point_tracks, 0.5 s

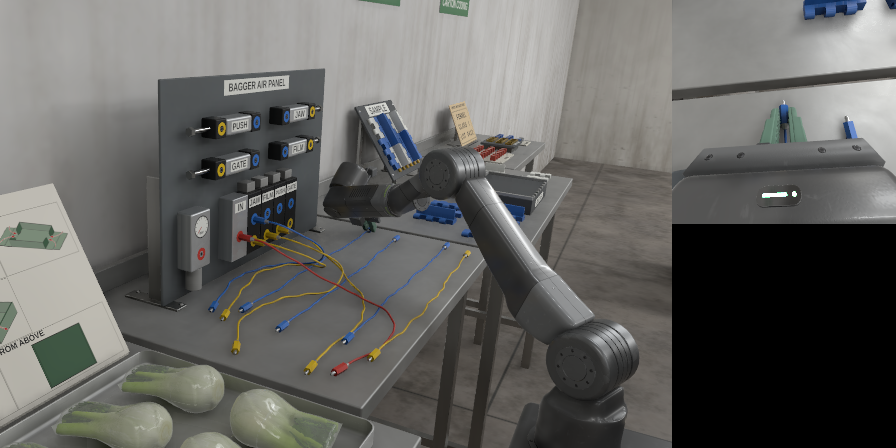R 92 6 1795, 26 51 82, 90 19 -40, 12. Base. Camera 538, 6 -95 -29
0: (358.3, 201.9, 1.696)
1: (363.1, 224.3, 1.801)
2: (373.9, 226.5, 1.788)
base: (0.000, 0.000, 0.000)

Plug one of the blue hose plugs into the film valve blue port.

0: (367.1, 190.5, 1.666)
1: (369.9, 213.8, 1.771)
2: (377.1, 215.0, 1.765)
